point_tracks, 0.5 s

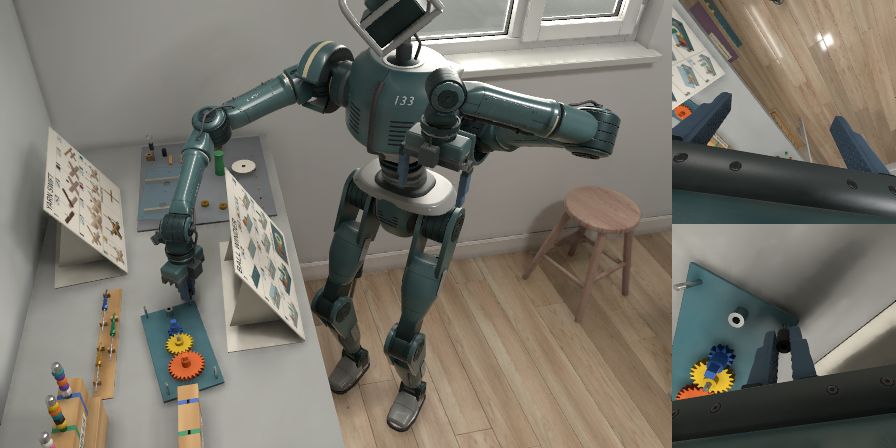R -368 171 1524, -3 78 63, 40 -56 72, 14. L 182 -66 1177, -2 78 63, 84 35 -41, 110. Base. Camera 1932, 2 -78 -63
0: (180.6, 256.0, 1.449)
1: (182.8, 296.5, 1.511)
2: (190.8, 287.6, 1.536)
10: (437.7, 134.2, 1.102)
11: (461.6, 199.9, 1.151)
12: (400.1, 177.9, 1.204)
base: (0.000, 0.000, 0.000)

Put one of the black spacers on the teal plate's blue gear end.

0: (181.3, 259.6, 1.456)
1: (185.1, 297.9, 1.524)
2: (189.7, 292.7, 1.538)
